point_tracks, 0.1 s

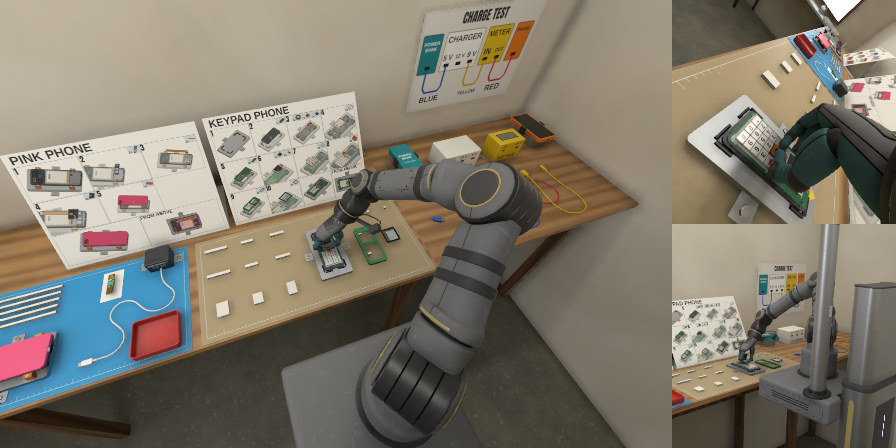R -21 66 801, 0 62 79, -94 26 -21, 0, tips 15 31 91, 15 47 92, 6 36 62. Base. Camera 692, 0 -62 -78
0: (326.1, 219.7, 0.706)
1: (330.6, 246.7, 0.803)
2: (323.5, 248.8, 0.799)
3: (0.015, 0.031, 0.091)
4: (0.015, 0.047, 0.092)
5: (0.006, 0.036, 0.062)
base: (0.000, 0.000, 0.000)

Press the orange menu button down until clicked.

0: (326.1, 220.9, 0.710)
1: (330.6, 247.6, 0.806)
2: (323.5, 249.7, 0.802)
3: (0.015, 0.032, 0.090)
4: (0.015, 0.046, 0.092)
5: (0.006, 0.037, 0.061)
